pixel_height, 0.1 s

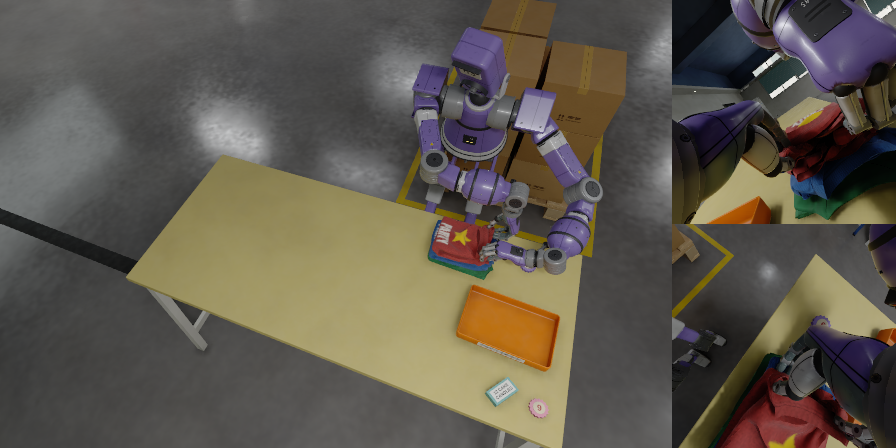R 518 1337 947, -53 82 23, 75 58 -32, 16, tips 15 31 125, 21 61 125, 4 62 126, -12 61 121. L 470 1337 830, -53 82 22, 75 58 -32, 16, tips 15 -31 124, 21 -61 125, 4 -62 125, -13 -61 122. Base. Camera 1432, -4 80 60, 100 5 0

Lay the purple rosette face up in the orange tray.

R493228096499500499504t500498500i500503500m500503500r500504500 L487255096500500499504t500501500i500497500m500497500r500496500 B500500500
